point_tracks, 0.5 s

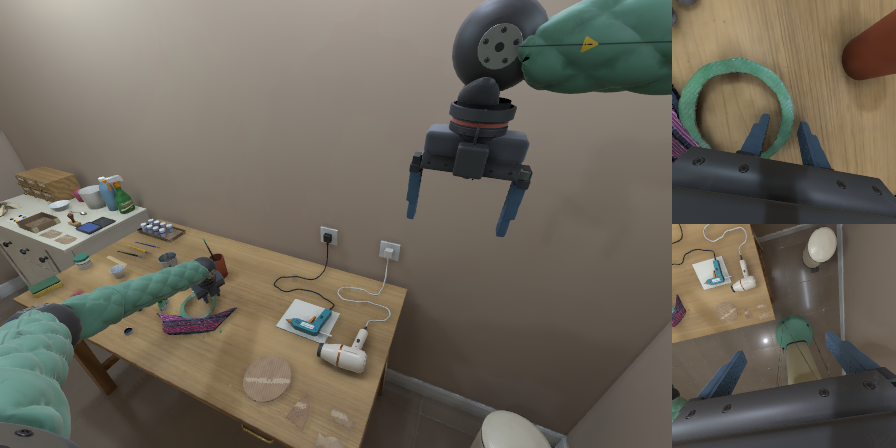R 169 -10 418, 0 85 53, 92 21 -33, 110. L -508 298 1204, -16 66 74, 70 -45 55, 40. Camera 917, 0 -85 -53
0: (475.3, 130.7, 0.354)
1: (408.1, 207.6, 0.439)
2: (504.8, 225.9, 0.396)
10: (206.1, 280.7, 1.115)
11: (217.7, 291.4, 1.220)
12: (204.0, 299.9, 1.187)

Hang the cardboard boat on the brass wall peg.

0: (475.9, 130.5, 0.353)
1: (408.4, 207.7, 0.438)
2: (505.5, 226.1, 0.395)
10: (206.2, 281.2, 1.115)
11: (217.8, 291.8, 1.221)
12: (204.1, 300.4, 1.188)
